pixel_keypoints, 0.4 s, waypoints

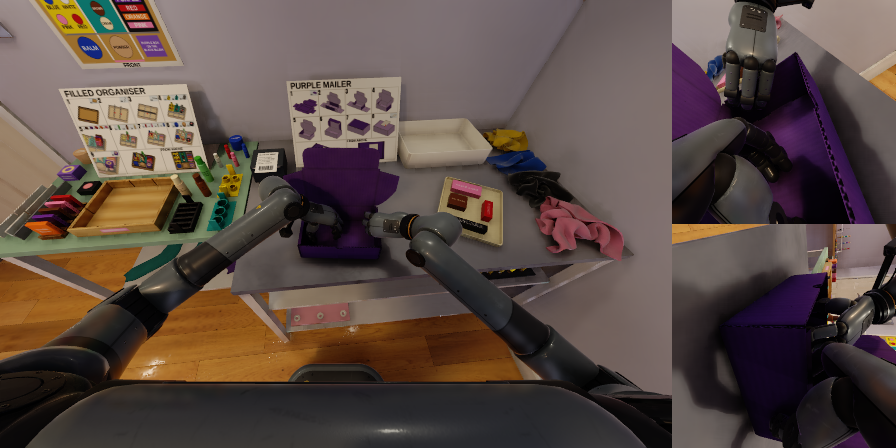R 126 1 687, 1 -17 99, -100 -1 1, 3, tips 18 40 121, 25 60 123, 6 60 124, -14 60 121. L -34 37 691, 1 60 80, -97 20 -14, 47, tips 16 -15 123, 26 -78 124, 6 -78 124, -15 -79 121. Base. Head 0 53. Camera 591, 0 -61 -79

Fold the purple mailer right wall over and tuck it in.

R548512508543499506538499506t504529485i499482493m500487494r501491496 L486484518479523516496517515t500499500i500502500m500501500r500500500
